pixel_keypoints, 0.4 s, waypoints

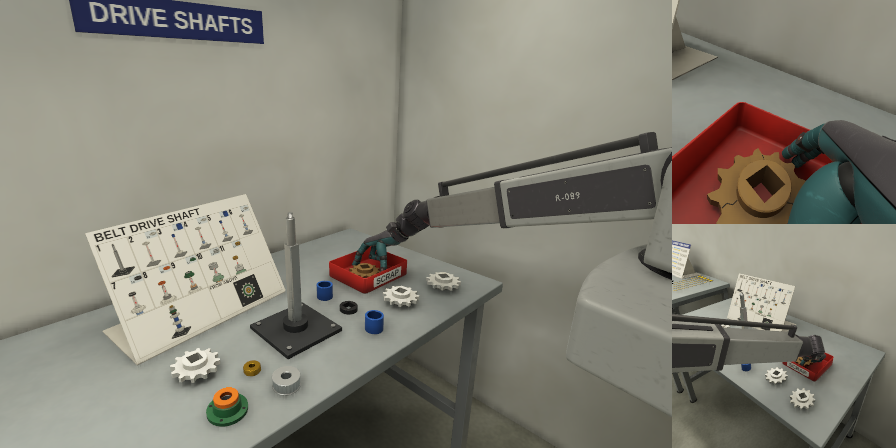R 100 137 1233, -26 96 8, -66 -24 71, 92, tips 15 -6 122, 24 100 120, 6 101 123, -9 32 78, -18 32 70. Base. Camera 560, -1 -94 -33

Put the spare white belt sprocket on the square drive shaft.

R542492490546558487518540493t500496500i500504499m500504500r500500499l500501501 B500500500
